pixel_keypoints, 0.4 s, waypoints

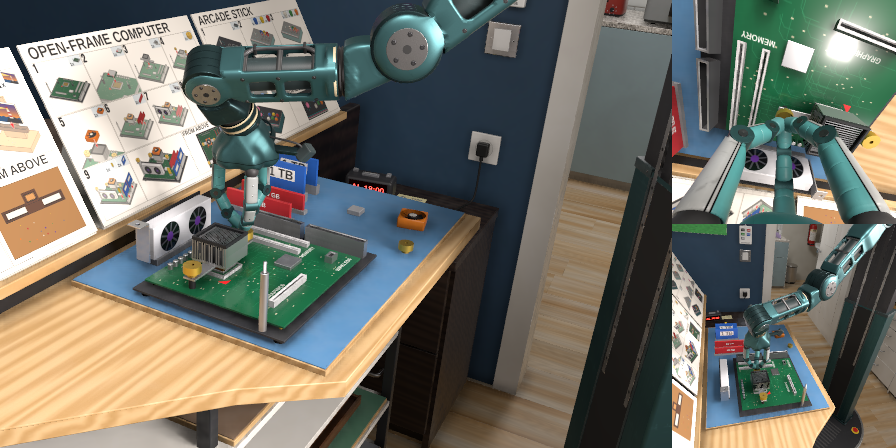R -142 -7 1138, -8 91 41, -64 27 -72, 0, tips 0 -6 153, 6 3 153, -6 4 152. Base. Camera 563, 7 -91 -41

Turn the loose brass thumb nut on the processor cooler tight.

R410381499408488501409496498t500507495i491495494m507496495
